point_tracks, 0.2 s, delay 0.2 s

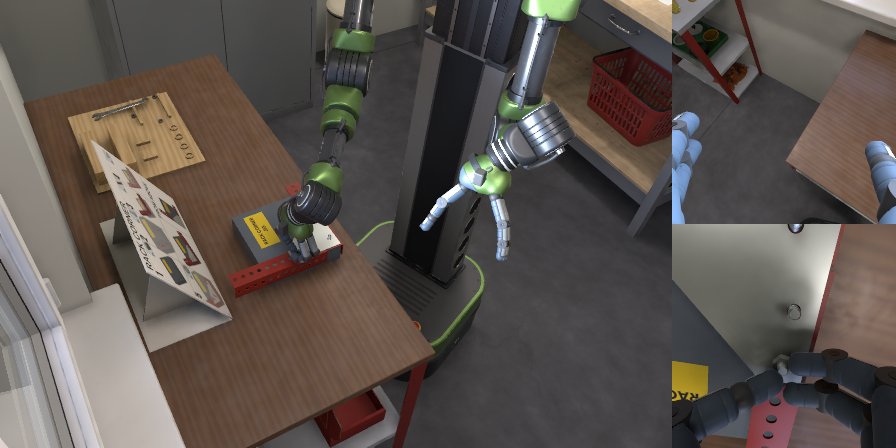R -94 71 1497, -4 68 74, 71 54 -46, 1, tips 0 -9 129, 12 12 131, -12 6 129. L 233 24 1152, -30 94 17, -85 -34 40, 126, tips 0 75 145, 12 -74 147, -12 -74 147. Base. Camera 1229, 4 -67 -74
0: (294.6, 218.4, 1.409)
1: (292.0, 250.7, 1.502)
2: (298.0, 255.6, 1.492)
3: (0.000, -0.009, 0.129)
4: (0.012, 0.012, 0.131)
5: (-0.012, 0.006, 0.129)
10: (485.9, 173.2, 1.132)
11: (426.9, 222.4, 1.181)
12: (501.9, 250.7, 1.122)
13: (0.000, 0.075, 0.145)
14: (0.012, -0.074, 0.147)
15: (-0.012, -0.074, 0.147)
base: (0.000, 0.000, 0.000)

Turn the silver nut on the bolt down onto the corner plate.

0: (294.5, 216.7, 1.413)
1: (296.0, 248.0, 1.509)
2: (293.1, 254.2, 1.496)
3: (0.000, -0.003, 0.126)
4: (0.012, 0.006, 0.128)
5: (-0.012, 0.005, 0.128)
10: (485.8, 173.3, 1.131)
11: (426.8, 222.5, 1.181)
12: (501.8, 250.8, 1.122)
